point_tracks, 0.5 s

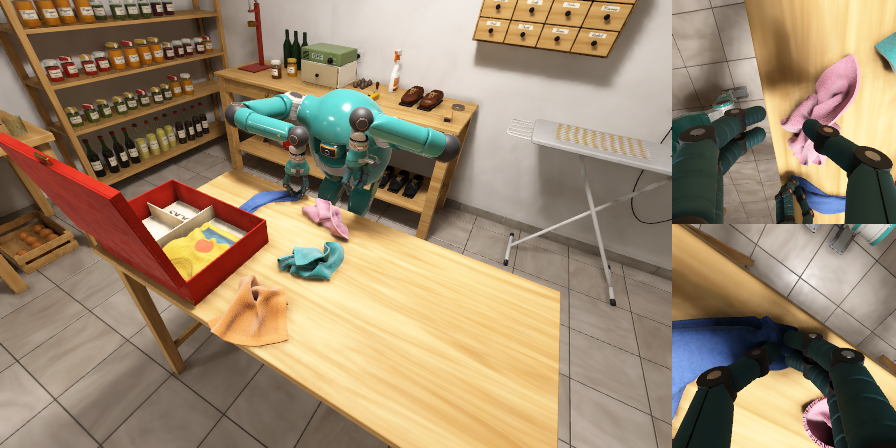R -156 -121 1239, -12 77 62, 99 2 16, 3, tips 0 -12 146, 12 8 147, -12 8 147. L 62 -124 1071, -5 77 64, -65 46 -61, 35, tips 0 27 145, 12 -25 147, -12 -26 147. Base. Camera 714, 5 -78 -63
0: (296.5, 165.1, 1.164)
1: (292.3, 192.2, 1.237)
2: (298.1, 192.3, 1.241)
3: (0.000, -0.012, 0.146)
4: (0.012, 0.008, 0.147)
5: (-0.012, 0.008, 0.147)
10: (356.6, 154.2, 0.994)
11: (348.2, 189.5, 1.054)
12: (358.1, 183.3, 1.087)
13: (0.000, 0.027, 0.145)
14: (0.012, -0.025, 0.147)
15: (-0.012, -0.026, 0.147)
base: (0.000, 0.000, 0.000)

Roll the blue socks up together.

0: (295.3, 165.8, 1.165)
1: (291.6, 192.8, 1.239)
2: (296.8, 192.9, 1.242)
3: (0.000, 0.003, 0.138)
4: (0.012, -0.009, 0.141)
5: (-0.012, -0.008, 0.141)
10: (356.6, 154.3, 0.994)
11: (348.2, 189.6, 1.054)
12: (358.1, 183.3, 1.087)
